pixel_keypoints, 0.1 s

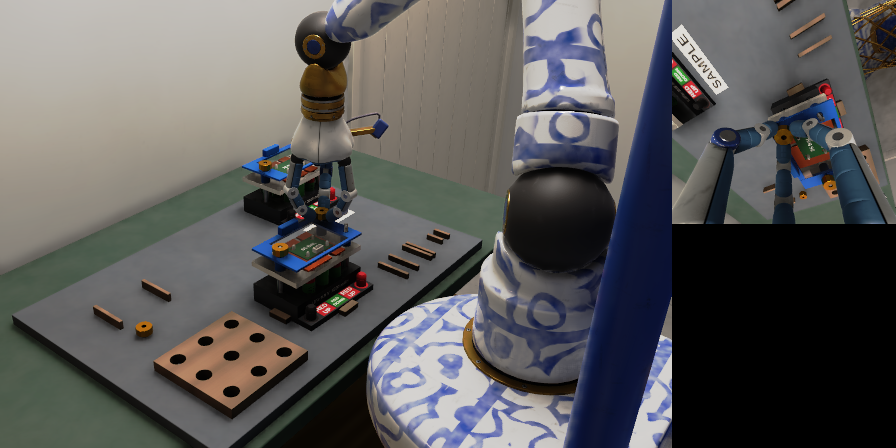R -20 -21 1083, -1 88 48, -11 48 -87, 17, tips 0 -16 146, 14 8 146, -15 8 146. Base. Camera 630, 2 -88 -48

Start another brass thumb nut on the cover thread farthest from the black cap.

R486364500489473493481482508t500507496i490494495m508494496 B500500500
